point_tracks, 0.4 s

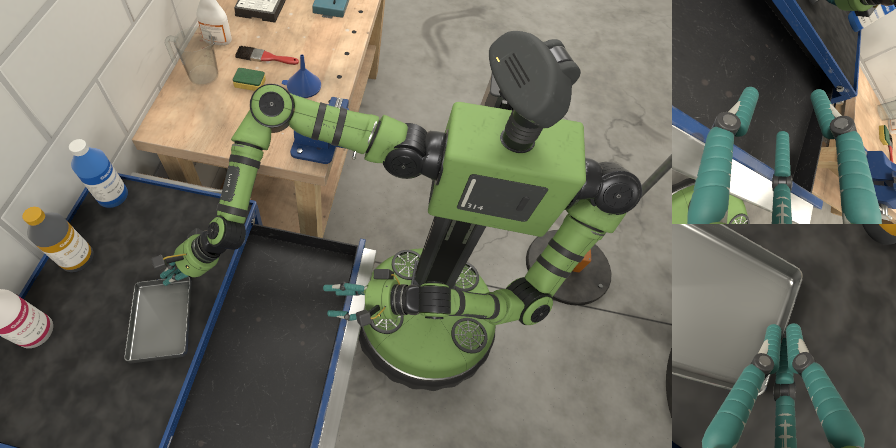R -396 126 1118, -72 47 51, -65 -72 -26, 7. L -4 166 1063, -89 5 46, -35 -72 -59, 55. Camera 2014, 1 -51 -86
0: (196.2, 254.5, 1.056)
1: (171.4, 280.5, 1.121)
2: (162.8, 272.6, 1.114)
10: (383.3, 298.2, 1.008)
11: (327.3, 286.2, 1.041)
12: (339.0, 307.3, 1.085)

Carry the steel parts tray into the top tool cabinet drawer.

0: (210.4, 240.2, 1.075)
1: (186.1, 270.5, 1.134)
2: (179.1, 265.3, 1.129)
10: (378.4, 298.5, 1.014)
11: (322.9, 286.6, 1.047)
12: (334.7, 307.5, 1.091)
